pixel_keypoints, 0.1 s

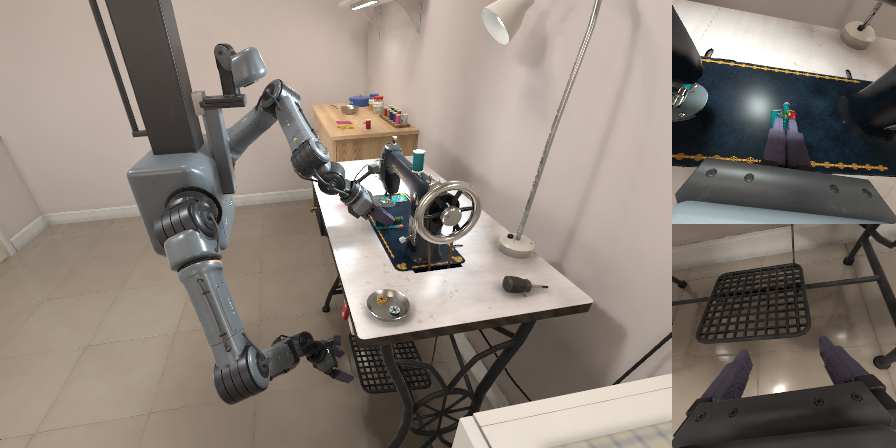R 28 493 1133, 67 54 51, 26 47 -84, 94. L 149 -11 932, 77 52 38, 9 49 -87, 6. Base. Camera 1238, -3 -87 -50

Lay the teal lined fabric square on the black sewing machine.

R483692500503690500512731500 L520459502553502484548485520 B500500500
